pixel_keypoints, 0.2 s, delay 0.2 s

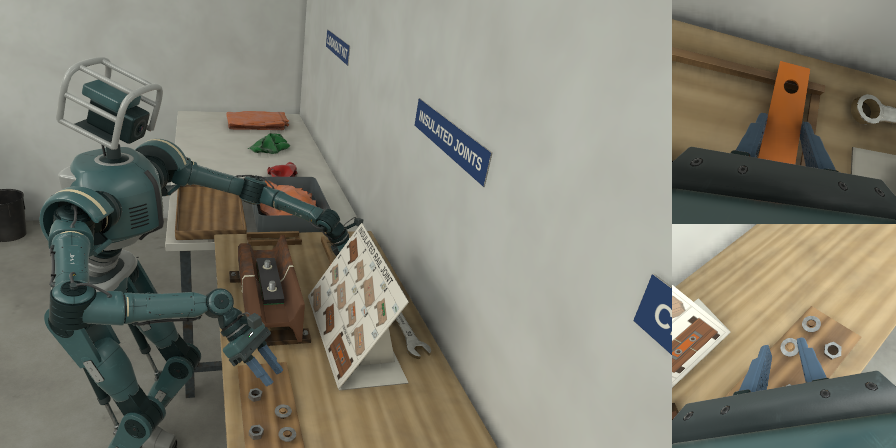R -148 349 1295, 59 80 7, -41 38 -83, 36. L 76 140 1926, 49 72 49, 22 45 -87, 45. Base. Camera 1018, 9 -89 -45

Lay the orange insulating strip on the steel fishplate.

R405662500 L494492494512538491512527487 B500500500
